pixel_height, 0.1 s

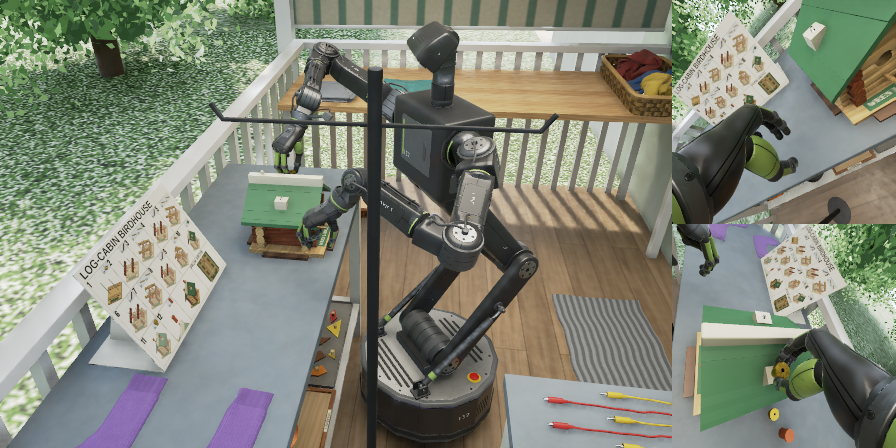R -156 742 1508, 3 100 -2, -73 1 -69, 19, tips 13 30 124, 24 63 125, 6 65 126, -10 43 56, -22 42 51. L -66 811 1214, -1 100 -4, 99 1 -17, 37, tips 15 -21 124, 24 -73 125, 7 -73 125, -10 -40 66, -21 -39 60. Base. Camera 942, -1 53 85, 100 3 0

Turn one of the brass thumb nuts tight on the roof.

R291171199502546499485t504519494i499493498m500488496r500500499l501499501 L319242131500500500499t500500500i500500500r500500499l500500500 B500500500
